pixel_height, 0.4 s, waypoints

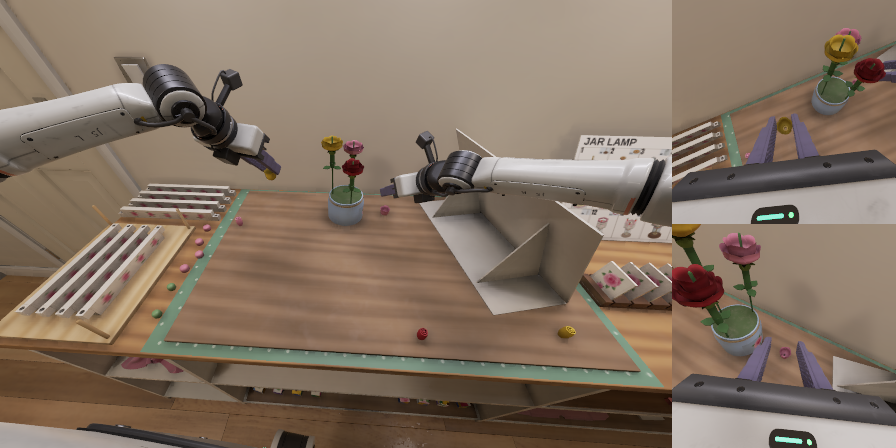R 166 382 540, -22 66 72, 95 0 30, 47. L -168 289 507, 22 77 60, 94 0 -35, 28. Base. Camera 520, 0 69 72, 100 0 0

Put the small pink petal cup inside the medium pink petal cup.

R387201073502515501500 L300129311501500500492 B500500500
